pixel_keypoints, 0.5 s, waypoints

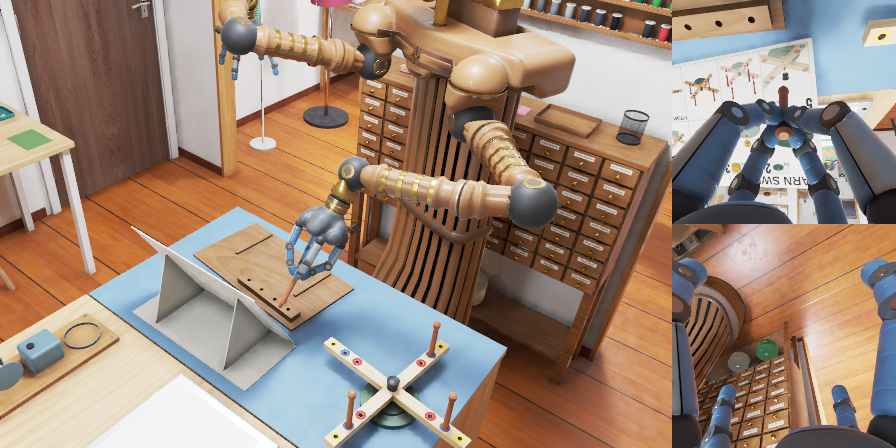R -325 -587 2312, -6 82 58, 34 -53 78, 195, tips 0 -110 179, 109 0 179, 0 109 179, -109 0 179. L -91 119 1554, -48 85 21, 88 47 12, 6, tips 0 13 178, 13 1 177, 1 -13 178, -13 0 178. Base. Camera 1204, 5 -81 -58

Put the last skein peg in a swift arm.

R411215500399278500424249500 L506536438496601456488599455t501488493i485500492m499517490r517501490 B500500500
